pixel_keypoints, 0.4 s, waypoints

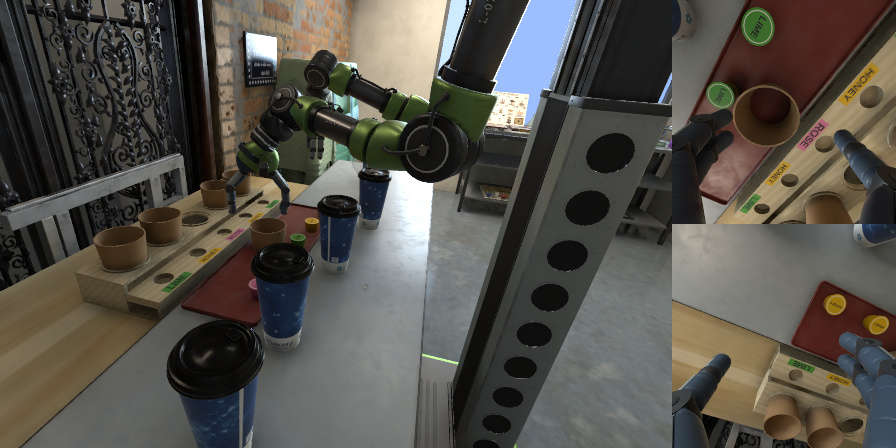R -71 -231 1053, -8 90 43, 23 43 -87, 106, tips 0 -62 146, 12 61 147, -12 61 147. L -180 -40 802, -8 90 43, -96 4 -26, 98, tips 0 58 145, 12 -57 147, -12 -57 147. Base. Camera 438, 7 -90 -43

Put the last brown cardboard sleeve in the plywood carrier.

R485323509481377506486391513t500500500i500500500m500500500 L432398516405473515458471515t500500500i500499500m500499500
